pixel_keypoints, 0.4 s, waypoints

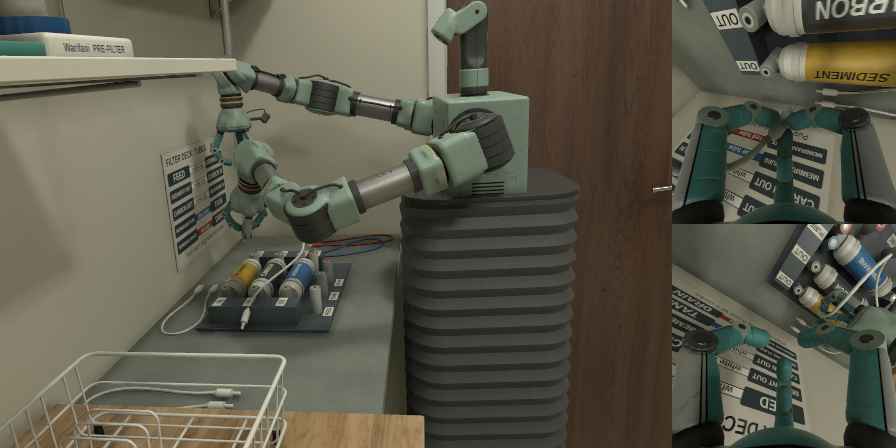R -262 -160 1513, 6 96 27, -5 27 -96, 32, tips 0 -25 133, 21 12 133, -21 12 133. L -239 21 1465, -20 74 65, 21 68 -70, 11, tips 0 12 130, 13 -6 131, -12 -6 131. Base. Camera 552, -6 -96 -27

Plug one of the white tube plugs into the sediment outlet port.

R397342500404407503400412497t500500500i500500500m500500500 L420479533416524544414515536t500493496i484508489m515508489 B500500500
